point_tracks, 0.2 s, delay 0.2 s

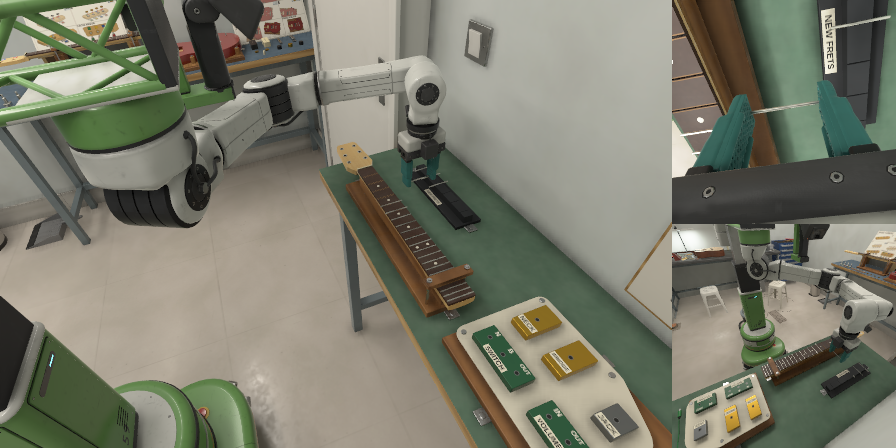R 201 -115 914, 10 72 68, 94 -30 18, 55. Base. Camera 662, -9 -73 -68
0: (421.1, 131.5, 0.832)
1: (404.1, 179.8, 0.907)
2: (432.0, 171.3, 0.921)
base: (0.000, 0.000, 0.000)

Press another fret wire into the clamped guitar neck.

0: (388.1, 142.4, 0.823)
1: (375.6, 189.8, 0.898)
2: (400.0, 182.5, 0.910)
